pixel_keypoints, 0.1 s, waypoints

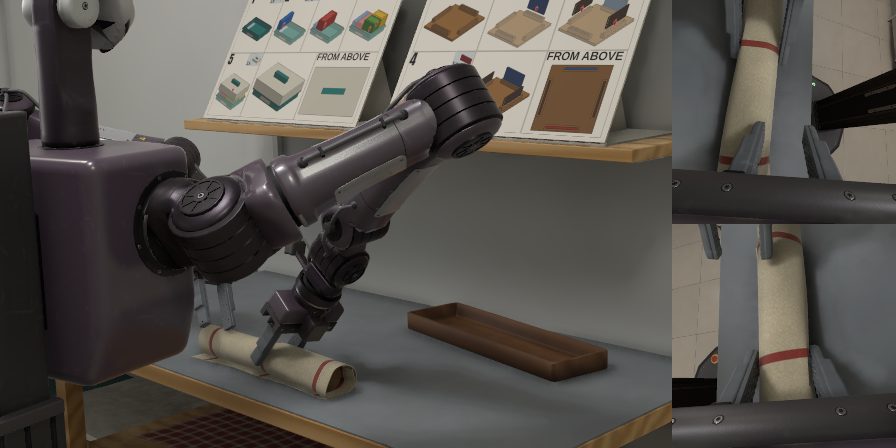R -94 197 1688, -48 73 49, 74 3 68, 48. L -186 150 1744, 20 89 -42, -72 -16 -68, 37. Base. Camera 521, -4 -98 -18

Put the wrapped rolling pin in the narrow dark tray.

R477603502428687505453686498 L368533499361632497397639502 B500500500
